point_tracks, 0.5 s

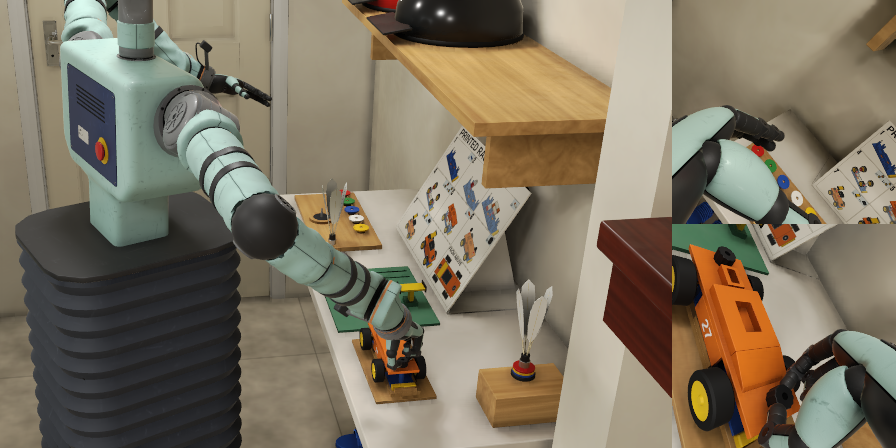R 119 249 1604, -4 90 43, 73 -27 63, 6, tips 13 25 90, 15 51 91, 6 37 53. L -188 -299 2160, 79 49 -37, -44 3 -90, 81, tips 13 10 103, 18 -89 104, 3 -89 105. Base. Camera 1747, 3 -91 -42
0: (407.5, 305.7, 1.552)
1: (397.3, 367.1, 1.595)
2: (407.3, 361.7, 1.612)
3: (0.013, 0.025, 0.090)
4: (0.015, 0.051, 0.091)
5: (0.006, 0.037, 0.053)
10: (218.3, 75.6, 2.205)
11: (244.6, 94.9, 2.115)
12: (266.6, 99.1, 2.205)
13: (0.013, 0.010, 0.103)
14: (0.018, -0.089, 0.104)
15: (0.003, -0.089, 0.105)
base: (0.000, 0.000, 0.000)

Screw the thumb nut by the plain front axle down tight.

0: (406.4, 305.7, 1.551)
1: (396.3, 365.6, 1.599)
2: (406.6, 363.7, 1.606)
3: (0.015, 0.032, 0.087)
4: (0.016, 0.046, 0.089)
5: (0.006, 0.037, 0.054)
10: (217.5, 75.5, 2.205)
11: (243.8, 94.8, 2.115)
12: (265.8, 98.9, 2.205)
base: (0.000, 0.000, 0.001)
